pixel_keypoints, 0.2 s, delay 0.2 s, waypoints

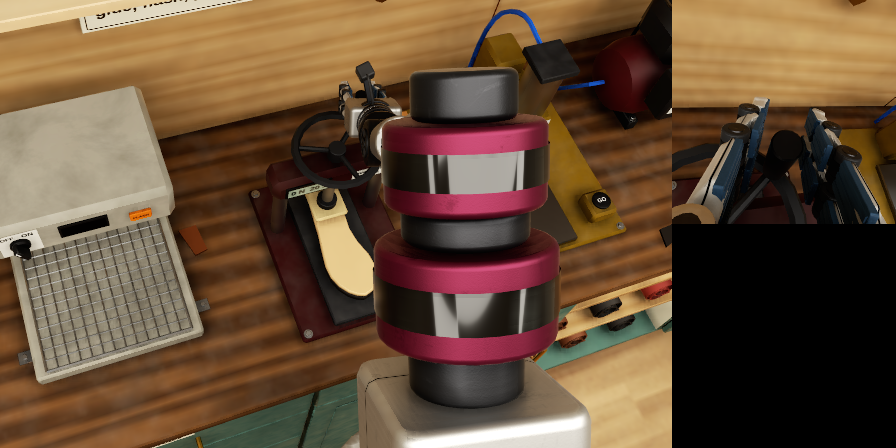R 41 -226 1437, -15 -41 90, 99 -3 15, 36. Camera 1430, 11 -48 -87

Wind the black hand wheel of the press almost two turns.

R534340498492311495551311500
